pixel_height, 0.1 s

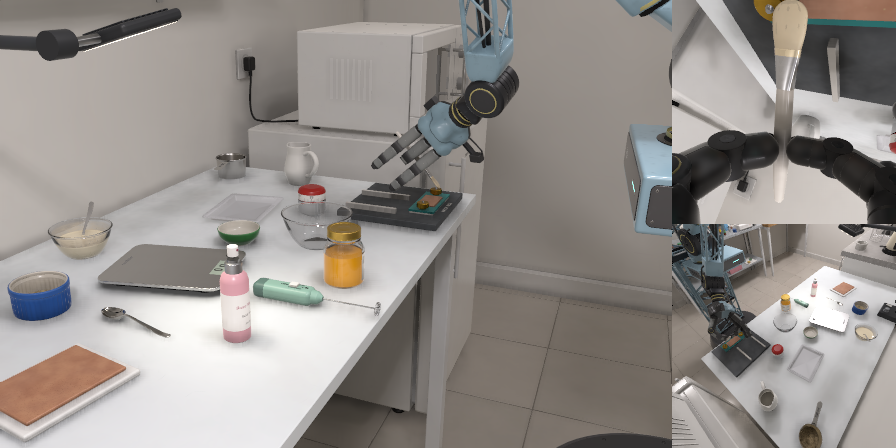R 173 367 1475, -45 61 66, -64 29 -71, 5, tips 0 -16 159, 30 94 176, 0 12 160, -30 95 176. Camera 492, 0 34 94, 100 0 0

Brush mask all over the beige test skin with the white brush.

R412161106501500502495t500511493i500500500m500483491r500501500
